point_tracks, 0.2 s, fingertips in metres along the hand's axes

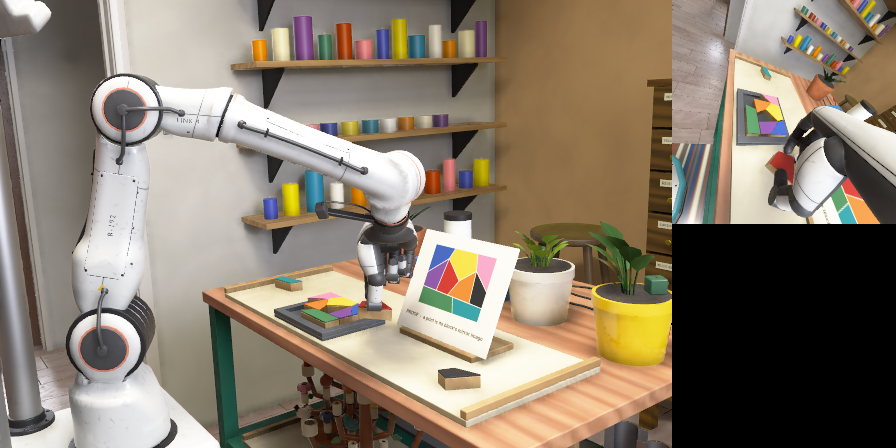R 67 152 1259, -2 98 22, 1 -22 98, 17, tips 24 38 154, 24 92 157, 9 61 92, -14 58 82, -31 58 74. Base. Camera 483, -4 -98 -20
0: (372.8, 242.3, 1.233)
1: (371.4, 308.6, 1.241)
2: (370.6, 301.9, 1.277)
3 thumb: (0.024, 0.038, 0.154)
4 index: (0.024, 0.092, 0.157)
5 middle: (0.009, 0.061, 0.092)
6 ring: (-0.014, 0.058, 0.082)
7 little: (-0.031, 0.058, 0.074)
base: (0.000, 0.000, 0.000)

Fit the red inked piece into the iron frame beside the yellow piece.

0: (362.6, 238.5, 1.276)
1: (358.3, 301.3, 1.290)
2: (354.7, 297.5, 1.311)
3 thumb: (0.024, 0.044, 0.152)
4 index: (0.025, 0.086, 0.154)
5 middle: (0.009, 0.062, 0.091)
6 ring: (-0.015, 0.059, 0.080)
7 little: (-0.030, 0.059, 0.072)
